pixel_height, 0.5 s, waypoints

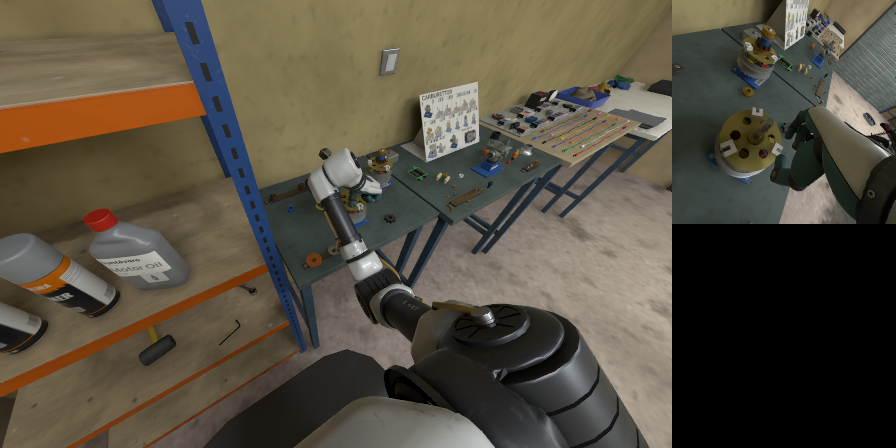R 87 493 550, -4 100 7, 80 -1 60, 15, tips 18 26 107, 17 68 108, 6 43 74, -10 40 64, -21 39 58. Base. Head -31 46. Camera 611, 1 73 68, 100 -1 0

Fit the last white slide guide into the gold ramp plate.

R361189147496431496501t500499500i500500500m500500500r500500501l500500500 B500500500
